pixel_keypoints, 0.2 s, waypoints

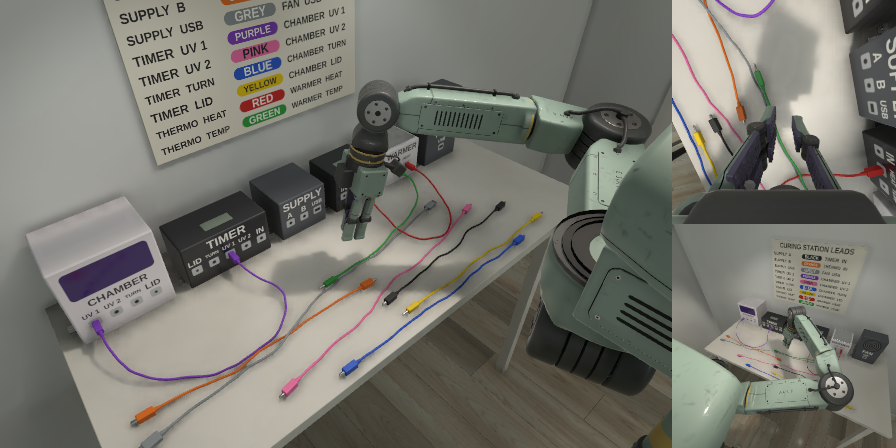R 28 5 875, -16 81 57, -39 -58 72, 20. Base. Camera 647, -3 -77 -63

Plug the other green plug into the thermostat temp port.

R509447469505539467493522465 B500500500
